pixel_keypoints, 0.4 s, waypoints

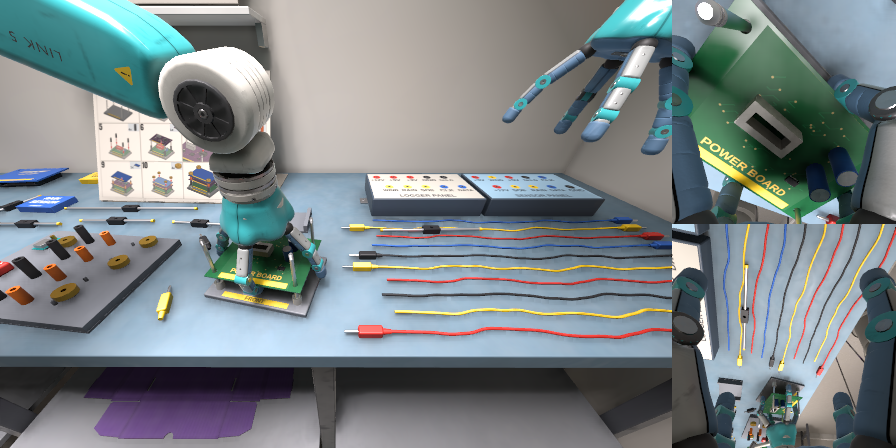R 303 -121 283, -18 83 53, -54 36 -76, 126, tips 0 -73 123, 72 0 123, 0 72 123, -72 0 123. L -95 55 330, -2 74 67, 23 -65 73, 76, tips 0 47 123, 79 0 120, 0 -42 122, -76 0 121. Base. Head 0 34. Camera 266, 0 -82 -57

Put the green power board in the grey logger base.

R828162499i500500500r500500500 L417460513448524514419603506t500503500i499500500m500498500r501500500 B500500500
